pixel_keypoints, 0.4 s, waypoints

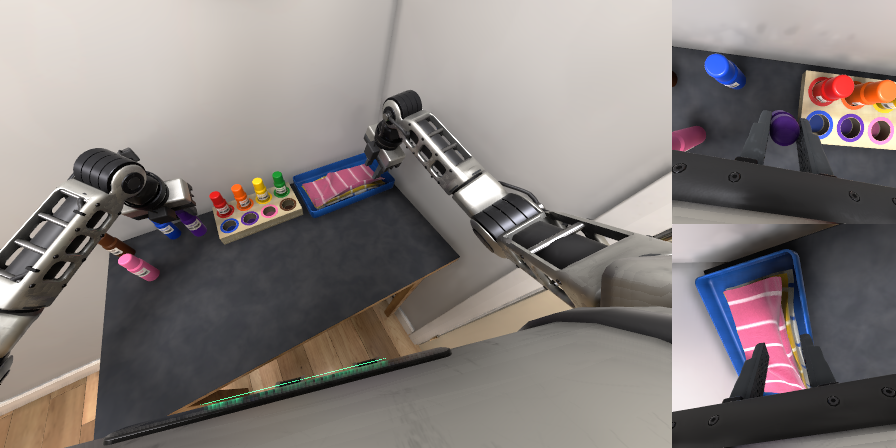R 107 -160 648, -12 33 93, 43 87 -25, 36. L -365 -27 537, -14 23 96, 94 -29 21, 28. Base. Head -12 55. Camera 1313, 0 -57 -82

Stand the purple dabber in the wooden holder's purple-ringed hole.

R550374500 L342432496378461496360468498 B500500500 E500500
